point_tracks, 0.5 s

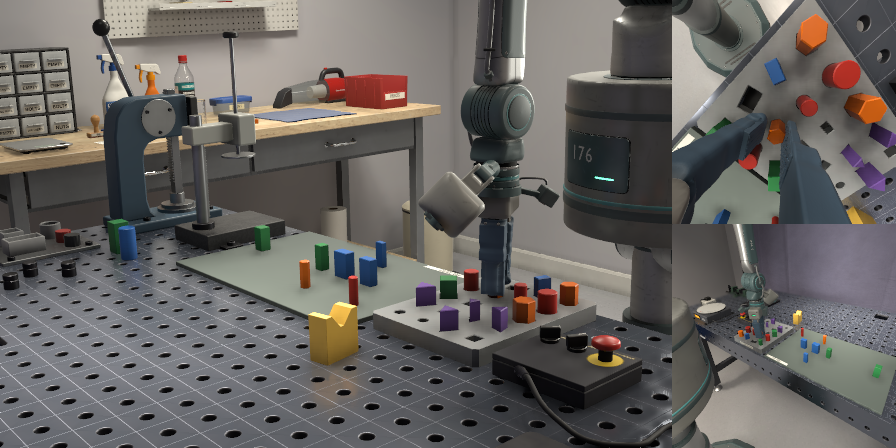R 225 88 1227, 2 98 22, -37 21 -90, 23. Base. Camera 425, -4 -97 -24
0: (494.4, 202.0, 1.201)
1: (495.6, 280.5, 1.246)
2: (489.4, 288.7, 1.208)
base: (0.000, 0.000, 0.000)

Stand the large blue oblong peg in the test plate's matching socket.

0: (488.8, 162.8, 1.192)
1: (490.7, 243.1, 1.239)
2: (483.1, 250.7, 1.197)
